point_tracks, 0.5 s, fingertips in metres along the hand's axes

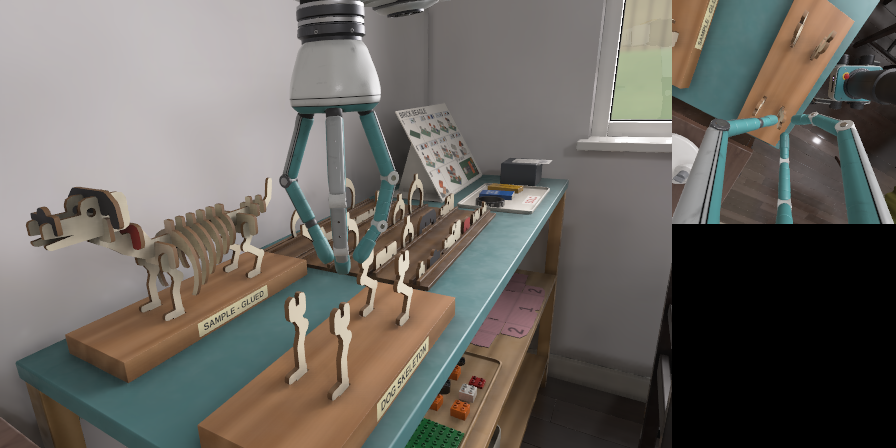R 7 32 458, 5 95 29, 85 11 -52, 24, tips 0 -18 199, 16 10 199, -16 10 200. Base. Camera 342, -5 -96 -29
0: (335.5, 135.3, 0.423)
1: (323.4, 251.3, 0.469)
2: (360.3, 257.7, 0.447)
3 thumb: (0.000, -0.018, 0.199)
4 index: (0.016, 0.010, 0.199)
5 middle: (-0.016, 0.010, 0.200)
base: (0.000, 0.000, 0.000)

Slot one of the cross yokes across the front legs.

0: (359.2, 137.3, 0.549)
1: (348.5, 228.5, 0.595)
2: (377.5, 232.5, 0.573)
4 index: (0.016, 0.009, 0.199)
5 middle: (-0.015, 0.009, 0.199)
